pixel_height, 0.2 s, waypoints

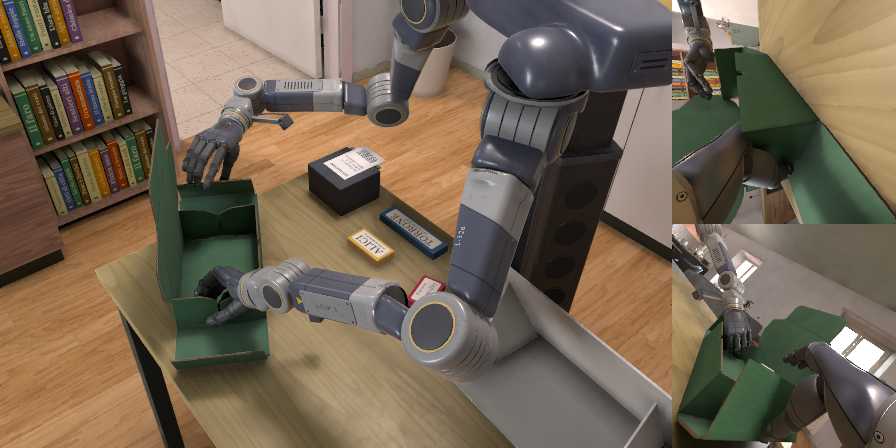R -254 788 1039, -27 73 -63, -14 -68 -72, 96, tips 14 -13 122, 21 100 126, 4 104 125, -12 104 121, -28 102 103. L -230 883 778, -68 72 -14, 16 -4 -99, 0, tips 15 -40 124, 21 -52 124, 4 -53 124, -13 -52 121, -27 -51 109. Base. Camera 903, -1 65 76, 100 1 0

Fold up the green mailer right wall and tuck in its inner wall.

R211186131499496499487t503507502i500503499m500500500r500500500l500500500 L213322006499500501501t502484494i500507497m500503499r500501500l499501500 B500500500
